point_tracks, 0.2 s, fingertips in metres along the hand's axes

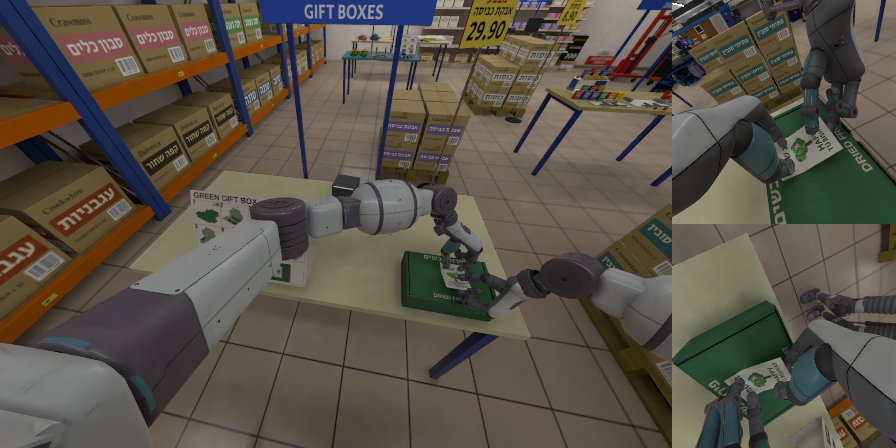R 381 183 671, -46 -15 88, -10 99 12, 10, tips 21 38 153, 23 81 154, 9 54 93. L 392 137 741, -3 81 59, -98 -13 14, 11, tips 22 -36 153, 23 -81 155, 9 -55 92. Base. Head 8 45. Camera 1500, 0 -71 -71
0: (507.8, 302.7, 0.566)
1: (463.2, 279.4, 0.669)
2: (461.5, 288.8, 0.673)
3 thumb: (0.021, 0.038, 0.153)
4 index: (0.023, 0.081, 0.154)
5 middle: (0.009, 0.054, 0.093)
10: (466.9, 236.2, 0.670)
11: (448.4, 263.6, 0.743)
12: (458.4, 265.0, 0.739)
13 thumb: (0.022, -0.036, 0.153)
14 index: (0.023, -0.081, 0.155)
15 middle: (0.009, -0.055, 0.092)
base: (0.000, 0.000, 0.000)
head: (0.140, 0.785)

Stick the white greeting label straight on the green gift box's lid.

0: (508.0, 302.5, 0.566)
1: (463.4, 279.2, 0.670)
2: (461.7, 288.7, 0.673)
4 index: (0.023, 0.082, 0.155)
10: (470.0, 236.0, 0.655)
11: (452.3, 264.6, 0.726)
12: (460.1, 265.7, 0.722)
13 thumb: (0.022, -0.043, 0.151)
14 index: (0.024, -0.073, 0.152)
15 middle: (0.009, -0.054, 0.090)
